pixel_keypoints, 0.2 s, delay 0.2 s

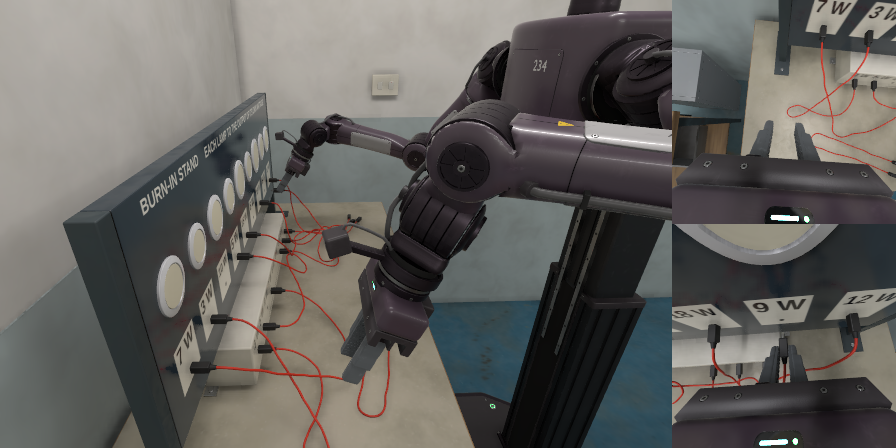R -181 -121 1201, -54 77 35, -4 -43 90, 12. L 20 163 440, -40 83 38, -3 -43 90, 30. Base. Camera 596, -1 -90 -43

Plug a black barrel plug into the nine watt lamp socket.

R461399500443446505443443496 L562586500 B500500500
